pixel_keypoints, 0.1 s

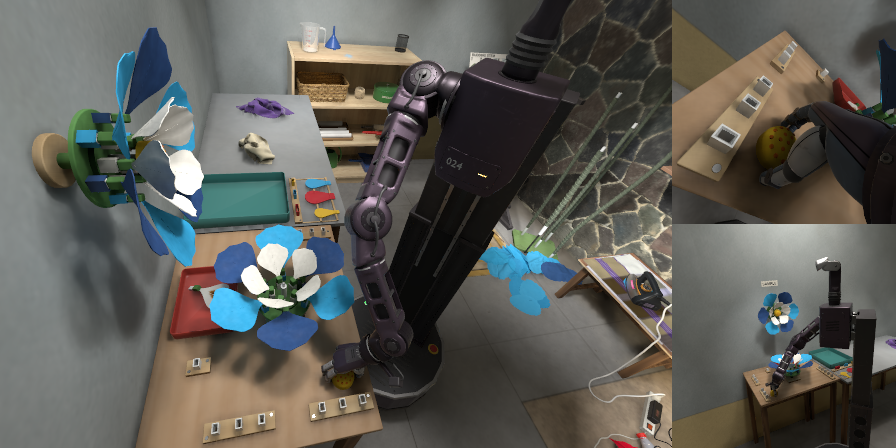R 19 379 752, -10 71 69, -99 0 -13, 65, tips 13 0 104, 20 79 105, 5 78 106, -8 34 55, -18 33 50. Base. Camera 809, 10 -71 -70

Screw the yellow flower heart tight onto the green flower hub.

R512695500519722498494725502t500512500i500487500m500488500r500500500l500500500 B500500500
